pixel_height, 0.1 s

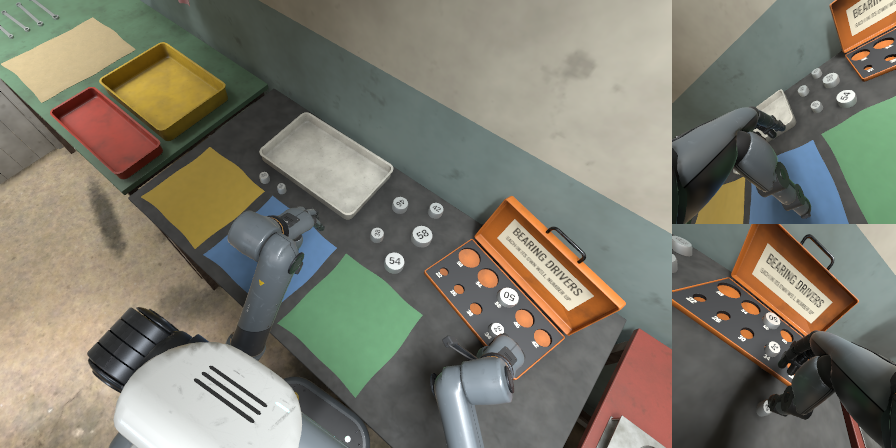R 342 905 155, 0 100 1, 83 -1 56, 41, tips 17 19 124, 26 77 125, 6 76 125, -13 40 67. L -76 804 390, 0 100 0, -54 0 -84, 96, tips 17 13 122, 29 -106 123, 6 -107 125, -18 -107 121. Base. Camera 977, 0 88 48, 100 0 0

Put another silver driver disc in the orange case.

R479365052499500500493t500507499i500497500m500497499r500500498 L302242173 B500500500
